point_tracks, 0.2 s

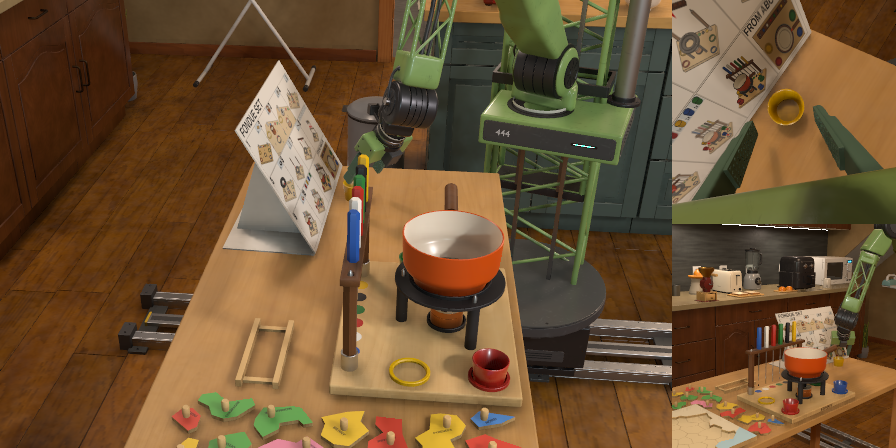R 60 -113 1871, -36 51 78, 77 -31 56, 74. Base. Camera 885, 0 -87 -49
0: (384.0, 140.1, 1.777)
1: (345.8, 178.0, 1.845)
2: (377.9, 166.4, 1.897)
base: (0.000, 0.000, 0.000)

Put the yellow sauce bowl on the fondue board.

0: (381.0, 143.4, 1.792)
1: (343.2, 180.7, 1.860)
2: (375.1, 169.2, 1.912)
